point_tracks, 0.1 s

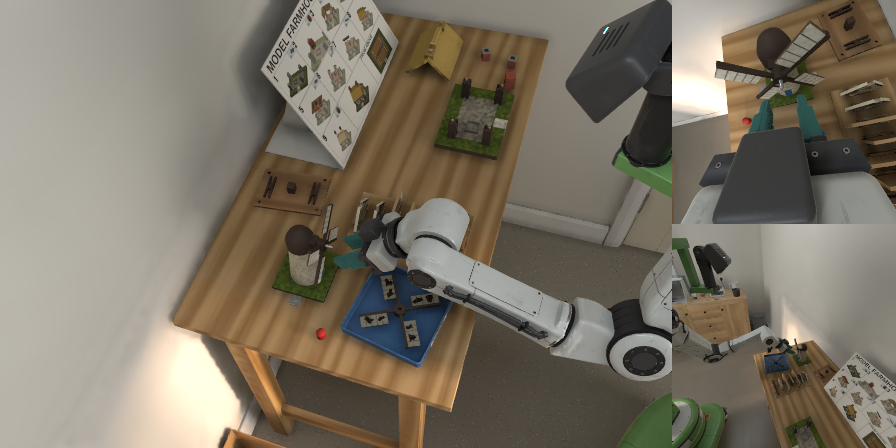R 22 51 1205, -63 20 75, 39 -75 53, 36. Camera 1983, -8 -55 -83
0: (393.5, 239.2, 1.116)
1: (341.2, 263.5, 1.190)
2: (353.0, 239.3, 1.220)

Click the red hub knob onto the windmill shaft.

0: (400.3, 242.5, 1.106)
1: (345.0, 265.3, 1.178)
2: (361.2, 246.2, 1.213)
